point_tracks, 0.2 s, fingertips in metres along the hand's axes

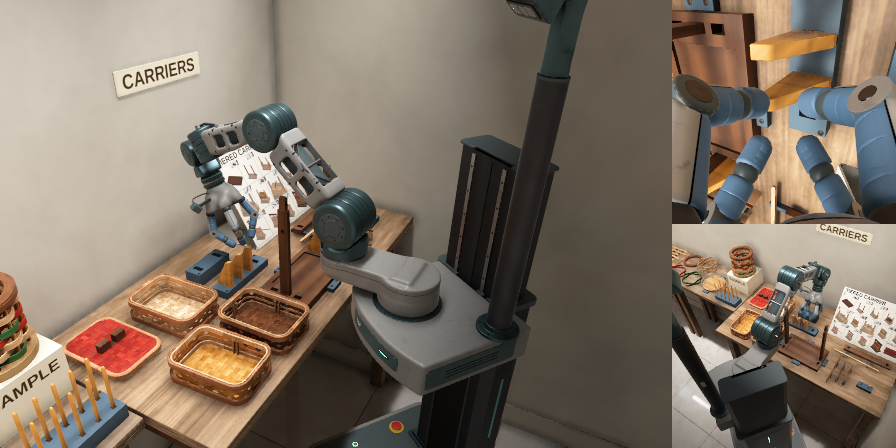R -262 37 1418, 38 88 27, -26 -18 95, 37, tips 0 -28 157, 28 0 158, 0 28 158, -27 0 157. Base. Camera 1646, 2 -87 -49
0: (220.8, 197.3, 1.385)
1: (240.8, 238.5, 1.391)
2: (239.1, 234.3, 1.445)
3 thumb: (0.000, -0.028, 0.157)
4 index: (0.028, 0.000, 0.158)
5 middle: (0.000, 0.028, 0.158)
6 ring: (-0.027, 0.000, 0.157)
base: (0.000, 0.000, 0.000)

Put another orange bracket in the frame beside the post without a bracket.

0: (221.4, 206.0, 1.388)
1: (241.2, 247.2, 1.394)
2: (239.4, 242.6, 1.447)
3 thumb: (0.000, -0.027, 0.157)
5 middle: (0.000, 0.027, 0.158)
6 ring: (-0.028, 0.000, 0.157)
